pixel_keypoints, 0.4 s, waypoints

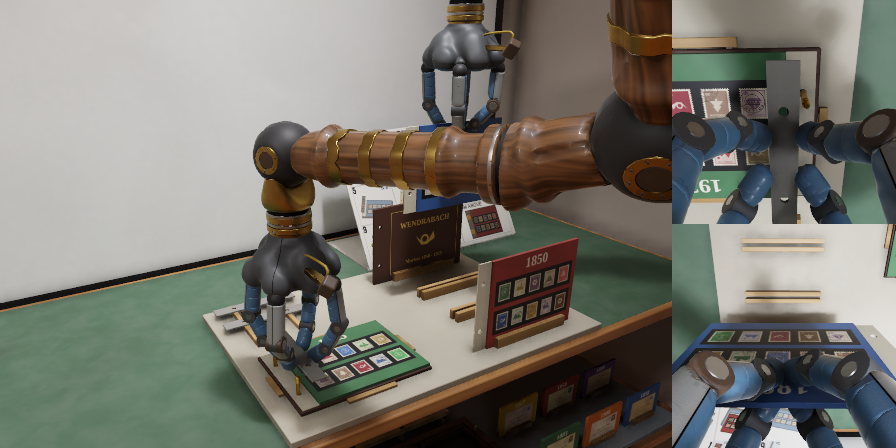R 214 -159 993, 2 94 34, -96 -8 26, 4, tips 0 -11 177, 11 -1 177, -1 12 177, -12 1 178. L -57 178 812, 2 94 34, -29 33 -90, 31, tips 0 26 178, 25 -1 178, 1 -25 178, -25 1 177. Base. Camera 506, -2 -94 -34

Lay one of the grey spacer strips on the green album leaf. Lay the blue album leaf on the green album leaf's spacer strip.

R625256500626363500615362499t499528479i464505470m504461468r540492466 L450574497450698506460678490t500493497i489506495m495510495r509495496 B500500500
